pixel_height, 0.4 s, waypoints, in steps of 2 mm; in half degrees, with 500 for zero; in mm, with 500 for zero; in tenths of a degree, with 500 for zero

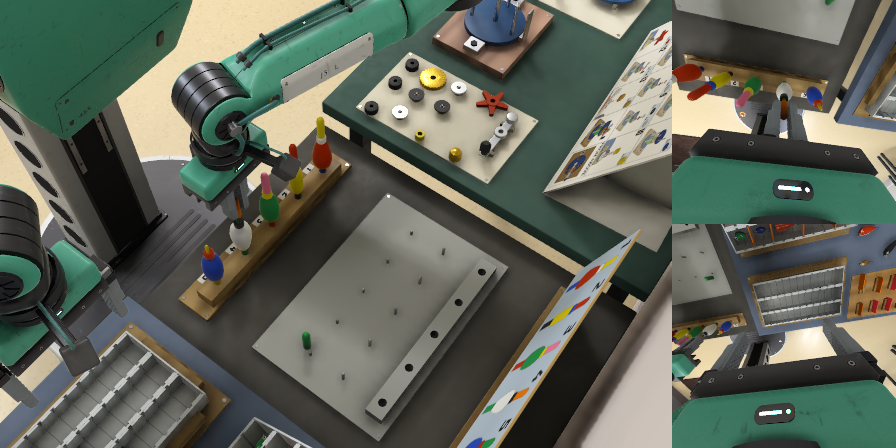R -273 734 311, 0 100 0, -61 0 -79, 110. L -148 889 581, 0 100 0, -61 0 -79, 11. Base. Camera 1797, -1 85 53, 100 2 0

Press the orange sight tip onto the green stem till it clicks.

R072348531500500500500 L235207450500500500489 B501500500
